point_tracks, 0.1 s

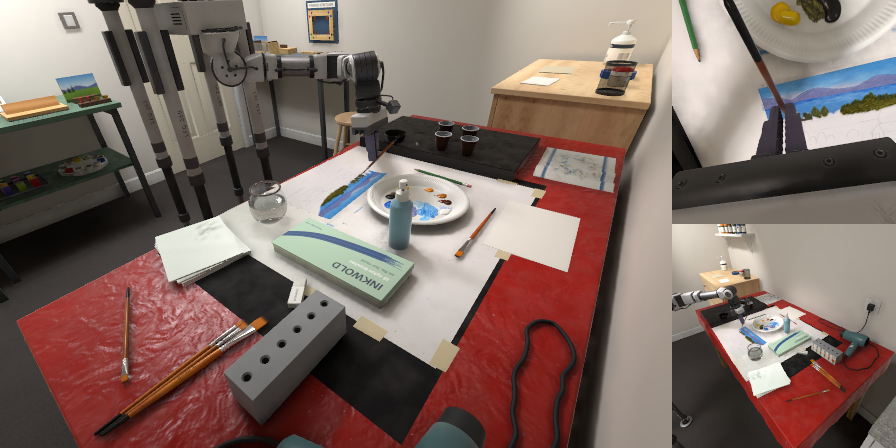R 104 -188 891, 15 87 47, -58 47 -67, 5. Base. Camera 417, -4 -82 -56
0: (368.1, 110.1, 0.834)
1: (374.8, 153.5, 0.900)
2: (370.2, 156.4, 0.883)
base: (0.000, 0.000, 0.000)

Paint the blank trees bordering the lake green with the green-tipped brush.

0: (365.7, 107.1, 0.834)
1: (372.2, 151.0, 0.897)
2: (368.5, 153.3, 0.884)
